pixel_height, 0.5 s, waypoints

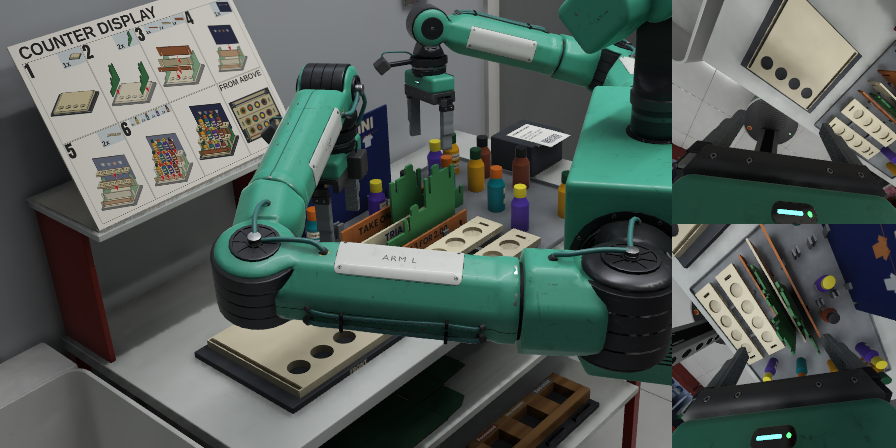R 120 732 1727, -3 99 -13, -42 11 90, 110. L -48 680 1308, 0 100 0, 32 0 95, 110. Base. Camera 939, -4 46 89, 100 8 0

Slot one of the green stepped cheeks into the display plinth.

R404132220515458500500 L339219259500500500500 B500500500
